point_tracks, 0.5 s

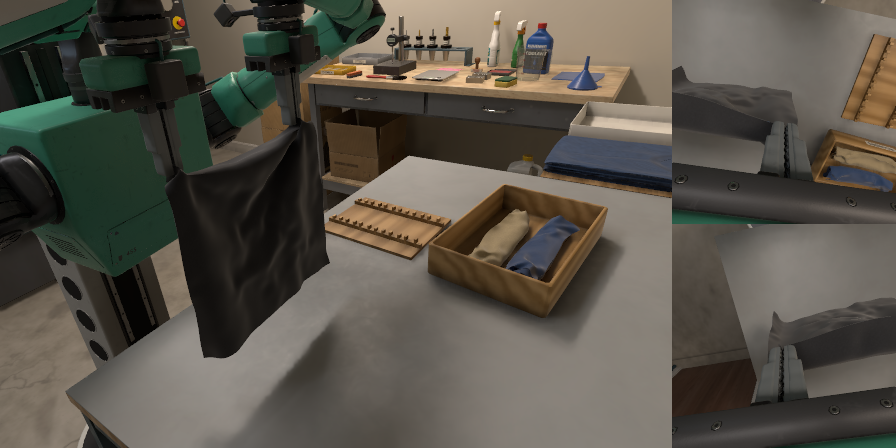R -194 -71 505, 5 88 47, 57 -42 71, 2. L -68 -164 662, 7 88 47, 57 -42 70, 2. Base. Camera 514, -6 -88 -48
0: (140.0, 51.9, 0.448)
1: (159.3, 165.3, 0.497)
2: (175.6, 159.2, 0.513)
10: (280.3, 28.8, 0.605)
11: (294.9, 113.1, 0.670)
12: (285.5, 116.7, 0.654)
base: (0.000, 0.000, 0.000)

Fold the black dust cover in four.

0: (140.0, 51.9, 0.448)
1: (160.1, 165.0, 0.498)
2: (174.7, 159.5, 0.512)
10: (280.3, 28.8, 0.605)
11: (294.5, 113.3, 0.669)
12: (286.0, 116.5, 0.655)
